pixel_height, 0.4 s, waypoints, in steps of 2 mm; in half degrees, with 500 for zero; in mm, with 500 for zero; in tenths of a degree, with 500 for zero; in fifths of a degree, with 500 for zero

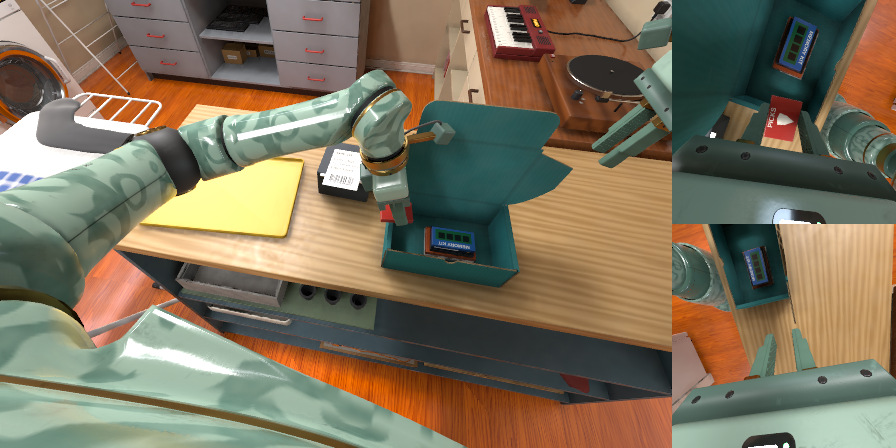R 406 297 334, -22 98 4, 18 0 98, 24. L 115 419 321, 33 95 -1, -5 1 -100, 41. Base. Head 22 56. Camera 1383, 0 83 56, 100 0 0

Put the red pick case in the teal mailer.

R608150543500499501500 L451218475500515499495 B500500500
